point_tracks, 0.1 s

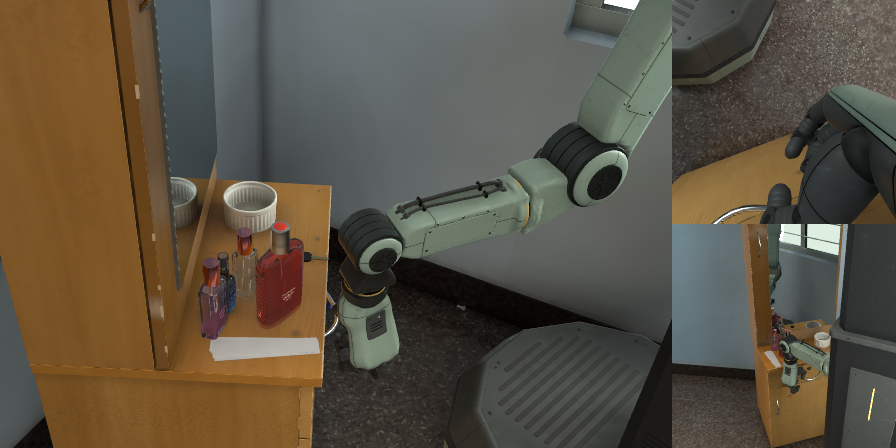R 22 184 1280, -39 24 89, 40 91 -7, 18, tips 22 30 129, 23 82 130, 8 52 90, -13 49 80. Camera 967, 5 -79 -61
0: (382.4, 330.0, 1.173)
1: (344.3, 327.9, 1.281)
2: (354.0, 350.1, 1.278)
3: (0.022, 0.030, 0.129)
4: (0.023, 0.082, 0.130)
5: (0.008, 0.052, 0.090)
6: (-0.013, 0.049, 0.080)

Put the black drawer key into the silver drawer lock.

0: (378.7, 310.2, 1.173)
1: (347.2, 318.9, 1.283)
2: (357.0, 340.9, 1.275)
3: (0.021, 0.030, 0.129)
4: (0.023, 0.082, 0.131)
5: (0.008, 0.053, 0.090)
